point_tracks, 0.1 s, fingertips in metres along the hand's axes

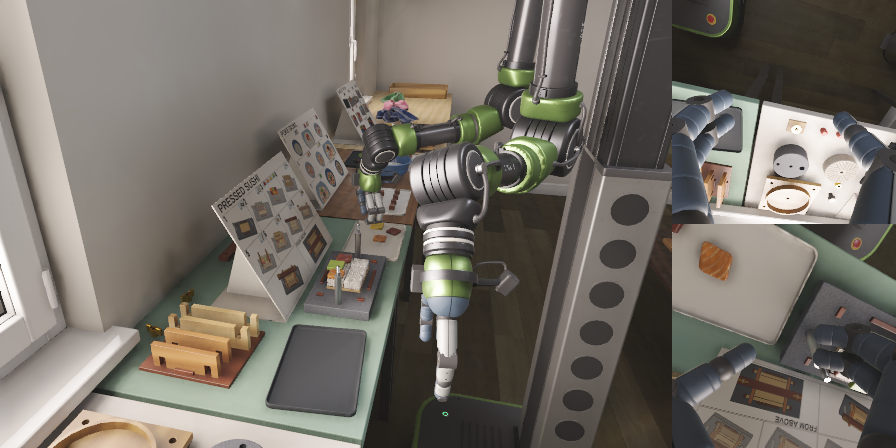R 86 -12 1304, 0 92 40, 27 39 -88, 46, tips 0 -32 129, 12 31 131, -12 31 131. L 133 174 630, 0 91 41, -9 41 -91, 92, tips 0 55 145, 12 -54 147, -12 -54 146. Base. Camera 1428, 0 -91 -41
0: (368.1, 175.9, 1.256)
1: (362.8, 213.9, 1.333)
2: (371.0, 223.2, 1.275)
3 thumb: (0.000, -0.032, 0.129)
4 index: (0.012, 0.031, 0.131)
5 middle: (-0.012, 0.031, 0.131)
10: (446.0, 276.7, 0.580)
11: (441.6, 387.4, 0.579)
12: (433.0, 330.2, 0.680)
13 thumb: (0.000, 0.055, 0.145)
14 index: (0.012, -0.054, 0.147)
15 middle: (-0.012, -0.054, 0.146)
base: (0.000, 0.000, 0.000)

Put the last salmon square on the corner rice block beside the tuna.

0: (379.2, 177.9, 1.341)
1: (377.9, 213.0, 1.421)
2: (377.2, 222.3, 1.360)
3 thumb: (0.000, -0.033, 0.129)
5 middle: (-0.012, 0.032, 0.131)
10: (446.0, 276.7, 0.580)
11: (441.7, 387.5, 0.579)
12: (433.0, 330.1, 0.680)
14 index: (0.012, -0.053, 0.147)
15 middle: (-0.012, -0.053, 0.146)
